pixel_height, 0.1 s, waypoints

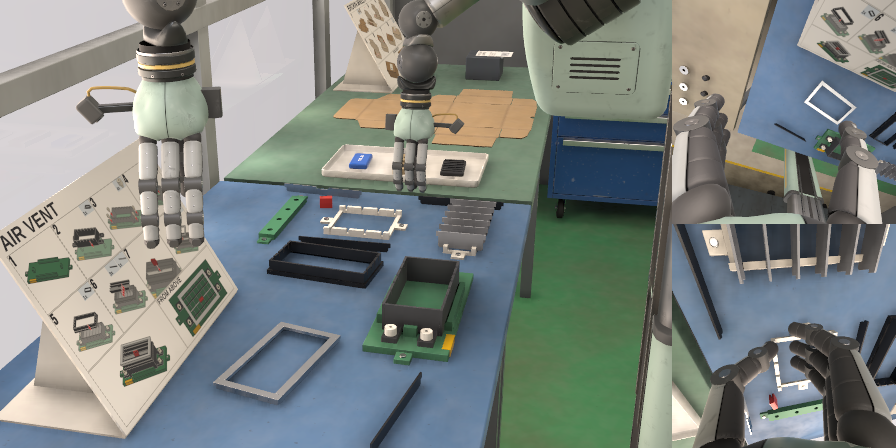R 139 597 1652, -4 99 -15, -26 -15 -95, 12, tips 0 -16 145, 23 14 146, 0 14 146, -23 14 147. L -179 354 912, 1 100 -1, -6 1 100, 126, tips 0 76 145, 23 -74 147, 0 -74 147, -23 -74 147. Base. Camera 679, -1 38 92, 100 2 0

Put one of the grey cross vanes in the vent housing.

R413180084500499500501t500500500i500500500m500500500r500500500 L181207326501500500500 B466539500
